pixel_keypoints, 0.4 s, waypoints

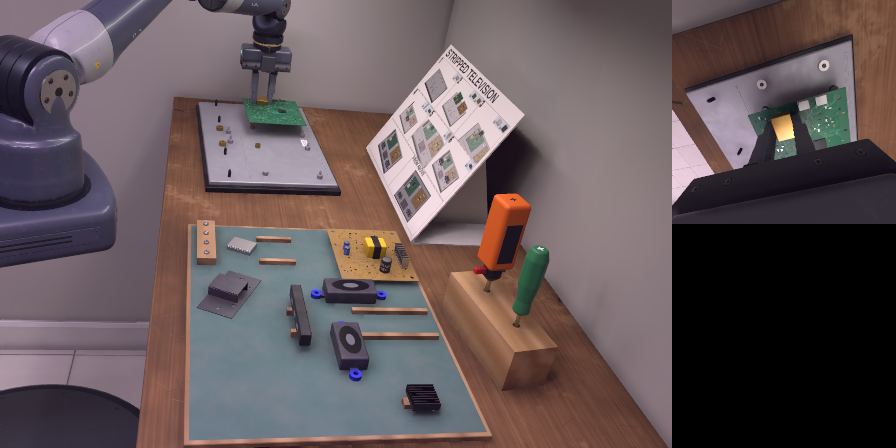R -174 -296 1648, -15 86 48, 96 2 27, 25. Base. Camera 635, 14 -86 -48

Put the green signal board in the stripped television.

R430244505421318507430319503 B500500500
